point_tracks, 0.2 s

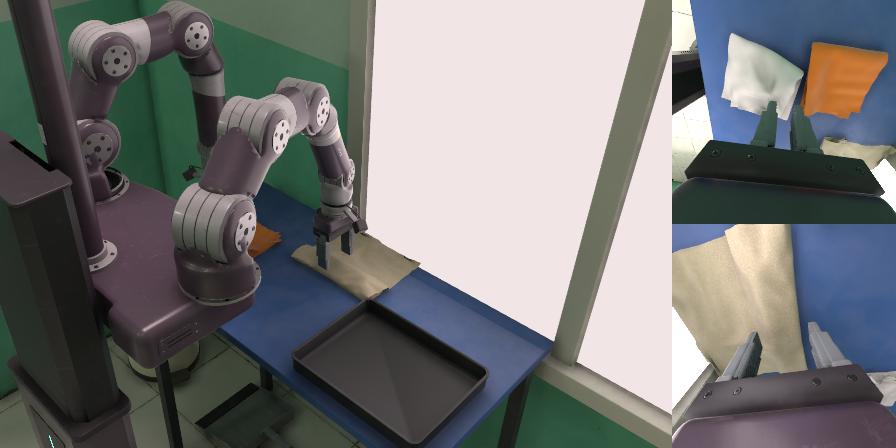R -1 72 1607, -1 82 57, -69 41 -60, 66. L -256 22 1618, -1 82 58, 68 -42 60, 22. Base. Camera 1041, 1 -82 -58
0: (335.1, 211.0, 1.538)
1: (347.3, 246.5, 1.633)
2: (321.4, 262.9, 1.581)
10: (219.4, 188.7, 1.549)
11: (230.9, 228.7, 1.631)
12: (216.7, 236.6, 1.605)
base: (0.000, 0.000, 0.000)

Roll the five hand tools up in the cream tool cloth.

0: (334.8, 213.3, 1.541)
1: (347.1, 248.4, 1.636)
2: (321.2, 264.9, 1.585)
